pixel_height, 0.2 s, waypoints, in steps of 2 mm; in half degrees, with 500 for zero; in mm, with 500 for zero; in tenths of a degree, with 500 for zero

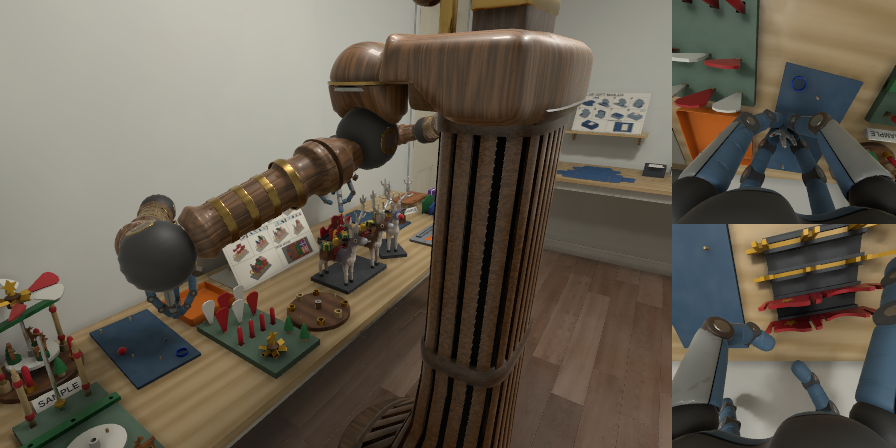R -5 587 1816, 0 100 0, -99 0 -13, 40, tips 0 -30 163, 146 0 158, 0 29 163, -144 0 159. L -441 594 930, -1 100 0, 28 0 -96, 7, tips 0 12 179, 13 -1 179, 0 -15 179, -13 -1 179. Base. Camera 711, -1 35 93, 100 2 0

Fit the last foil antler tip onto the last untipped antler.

R336203062500500500499t500500500i500500500m500500500r498500498 L193298068500500499493t500494497i491500495m499507496r508500496 B500500500
